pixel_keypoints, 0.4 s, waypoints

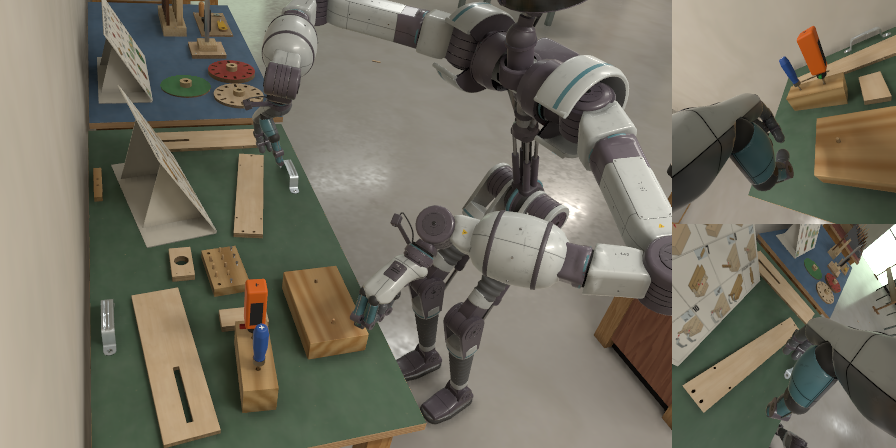R -178 -198 1719, 11 87 48, -44 -39 81, 93, tips 21 1 153, 30 115 155, 6 115 155. L 75 213 1339, -20 83 53, 66 -28 69, 4, tips 24 -41 133, 26 -77 136, 8 -54 93. Base. Camera 1888, 13 -79 -60

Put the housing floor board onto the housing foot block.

R426360530429432528433405534t500500500i500500500m500501500 L547582500538642502529650499t500500500i500500500m500500500 B500500500
